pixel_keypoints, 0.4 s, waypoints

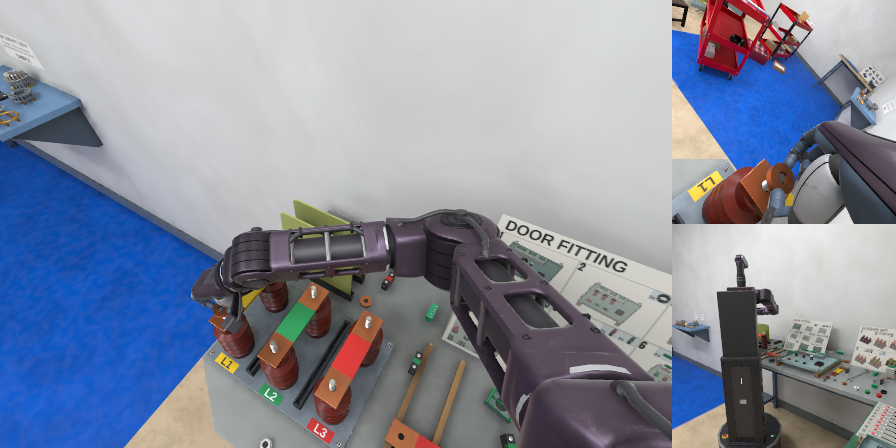R -201 152 581, 1 66 75, -96 -21 20, 13, tips 14 21 91, 15 57 92, 5 38 56, -9 35 49, -18 34 45. Base. Head -9 49. Camera 705, 0 -66 -75

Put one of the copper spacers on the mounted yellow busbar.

R370581532395636529385631525t500502499i501495498m500500500r500500500l500500499 B500500500
